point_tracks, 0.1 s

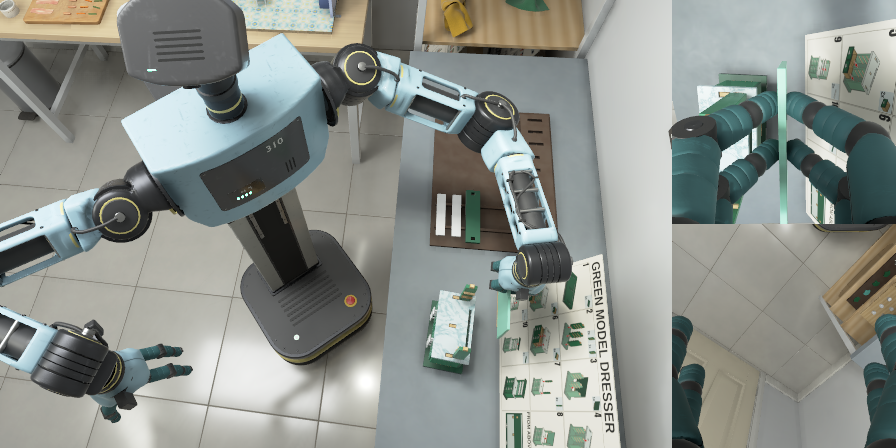R -315 265 812, 7 41 91, 83 -53 17, 112, tips 19 -66 131, 19 66 131, -19 66 131, -19 -66 131. L 357 117 1009, 9 24 97, 98 14 -13, 0, tips 19 6 131, 19 -9 131, -19 -8 131, -19 7 131. Base. Camera 1261, -7 -41 -91
0: (109.3, 372.9, 0.704)
1: (108.7, 406.3, 0.801)
2: (179.9, 359.7, 0.824)
3: (0.019, -0.066, 0.131)
4: (0.019, 0.066, 0.131)
5: (-0.019, 0.066, 0.131)
6: (-0.019, -0.066, 0.131)
10: (525.0, 271.5, 0.893)
11: (513.4, 280.7, 1.008)
12: (503.4, 279.2, 1.010)
13: (0.019, 0.006, 0.131)
14: (0.019, -0.009, 0.131)
15: (-0.019, -0.008, 0.131)
16: (-0.019, 0.007, 0.131)
base: (0.000, 0.000, 0.000)

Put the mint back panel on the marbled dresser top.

0: (108.8, 372.9, 0.704)
1: (108.5, 406.4, 0.801)
2: (179.7, 359.7, 0.824)
10: (508.5, 295.9, 0.892)
11: (498.7, 302.7, 1.007)
12: (488.8, 301.1, 1.009)
13: (0.018, -0.008, 0.123)
14: (0.019, 0.014, 0.119)
15: (-0.019, 0.015, 0.118)
16: (-0.019, -0.014, 0.119)
